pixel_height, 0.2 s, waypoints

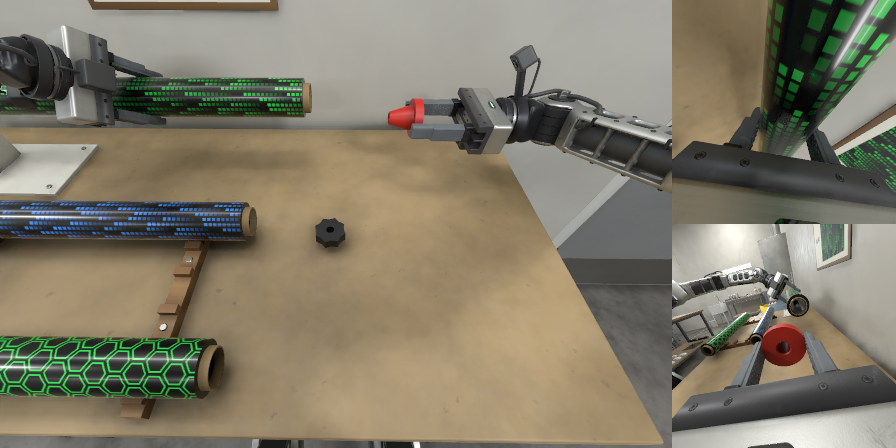R 122 246 407, -100 0 1, 1 0 100, 54. L -297 241 459, 45 61 65, 1 -74 68, 58. Base. Head 0 51. Camera 387, 0 78 63, 100 0 0

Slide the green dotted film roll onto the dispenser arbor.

R383115133500501500492 L134096148501499500490 E500500
